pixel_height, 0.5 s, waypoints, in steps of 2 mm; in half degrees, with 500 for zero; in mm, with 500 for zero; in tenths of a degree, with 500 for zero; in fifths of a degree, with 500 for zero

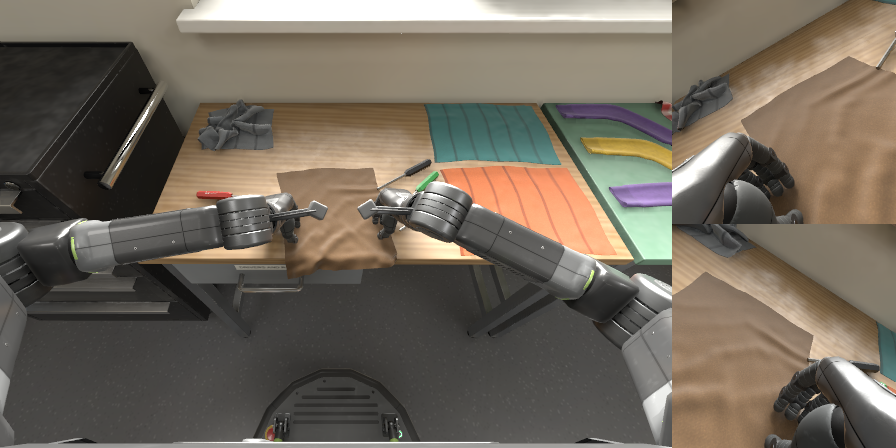R 96 540 358, -17 98 -1, -7 0 100, 23, tips 15 28 124, 21 65 125, 4 65 125, -13 66 122, -28 68 109. L -91 540 347, 17 99 1, 8 0 -100, 21, tips 15 -29 124, 21 -65 125, 4 -65 125, -12 -66 122, -28 -68 109. Base. Head 0 52. Camera 1337, 0 83 56, 100 0 0

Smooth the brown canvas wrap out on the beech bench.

R376226398500502500500t500500500i500500500m500500501r500500500l500500500 L290229398500503500501t500500500i500500500m499500501r500499500l500500500 B500500500 E499500
